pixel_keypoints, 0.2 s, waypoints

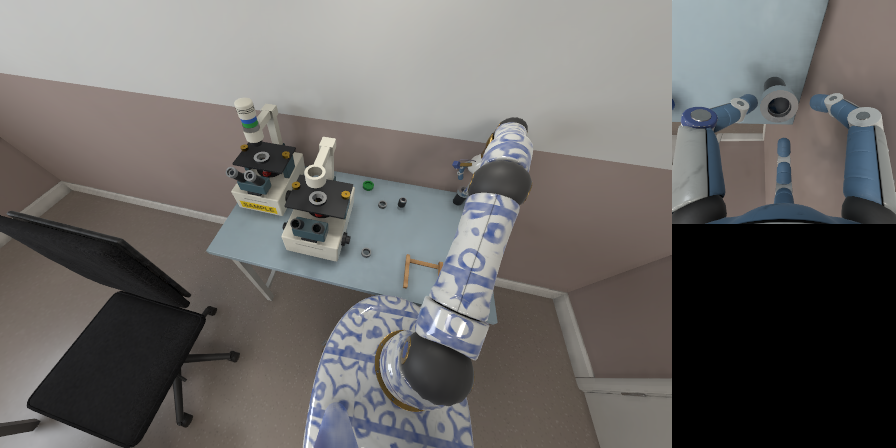R 502 -148 846, 8 43 90, 56 -77 31, 68, tips 0 -42 147, 36 21 146, -36 21 146. Base. Camera 717, 0 -56 -83

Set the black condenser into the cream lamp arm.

R643419528624459527631437522t500502500i499499500m502499500 B500499500
